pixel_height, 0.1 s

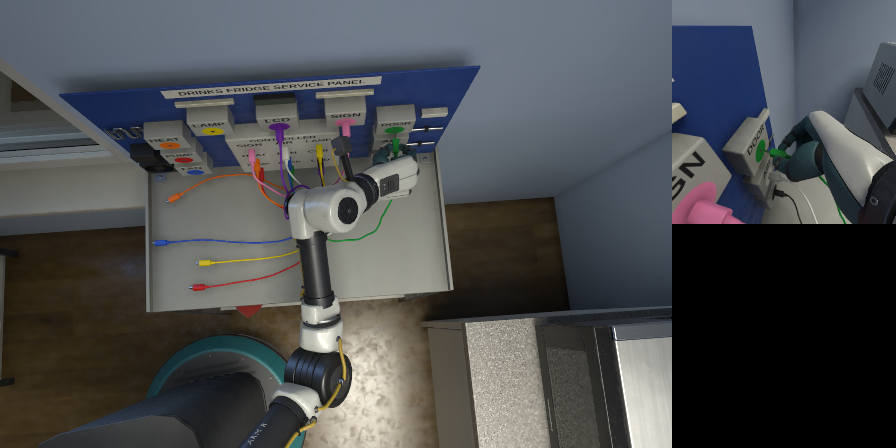R 113 990 321, 8 74 67, 99 -11 0, 1, tips 17 35 124, 16 59 125, 7 45 63, -10 43 56, -21 42 51. Base. Camera 1270, 0 98 18, 100 0 0

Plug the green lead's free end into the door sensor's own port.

R394145282496502500499t501509498i501491497m500500500r500500500l500500500 B500500500
